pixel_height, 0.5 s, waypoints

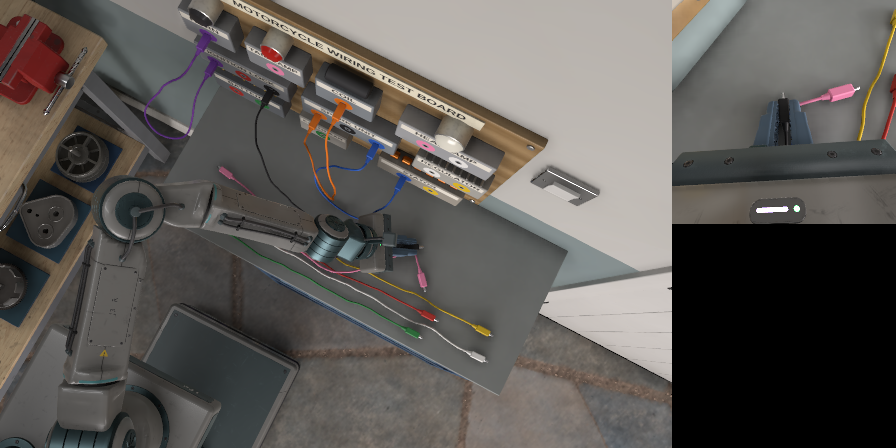R 153 1318 161, 76 65 1, 3 -2 -100, 11. Base. Camera 1335, 0 99 16, 100 0 0

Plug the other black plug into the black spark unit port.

R408246035501499502489 B500500501
